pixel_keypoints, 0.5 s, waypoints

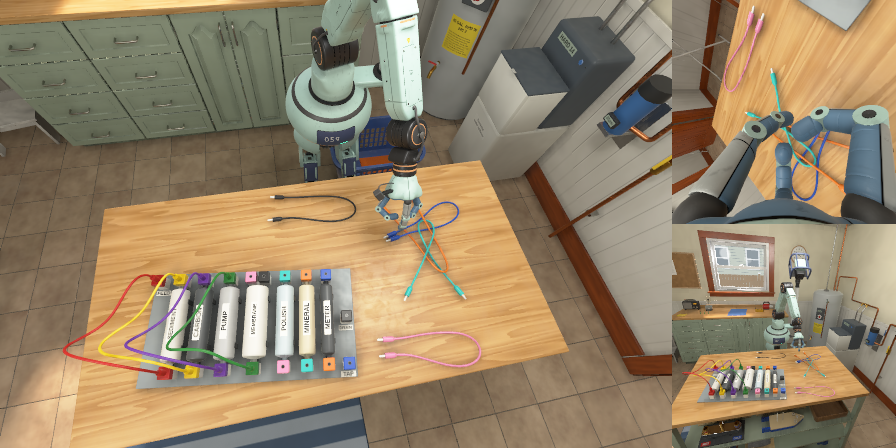R 179 7 869, 4 90 43, -12 -42 90, 10, tips 0 4 145, 15 9 111, -15 8 111. Base. Camera 937, 4 -44 -90

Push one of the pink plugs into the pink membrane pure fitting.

R568462497568526502565520493t500496502i501501497m498501498
